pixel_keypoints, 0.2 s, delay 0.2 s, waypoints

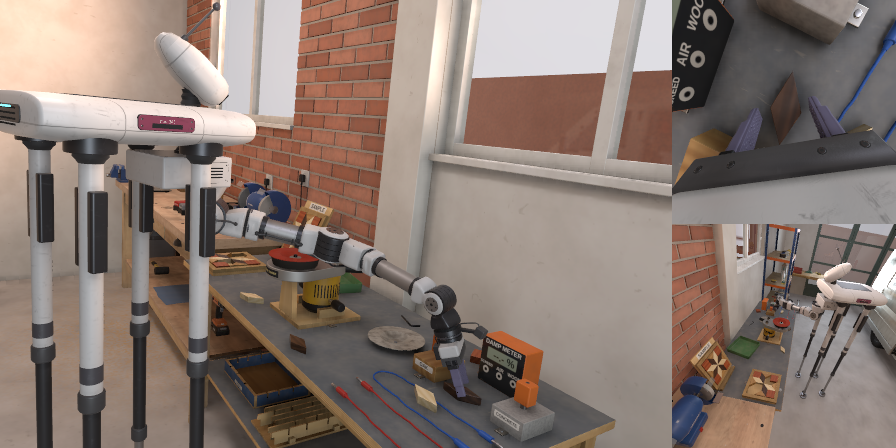R 318 405 1288, 26 96 4, -34 13 -93, 66. Base. Camera 646, 9 -98 -19

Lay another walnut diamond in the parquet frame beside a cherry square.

R612670500625733486623744514 B500500500
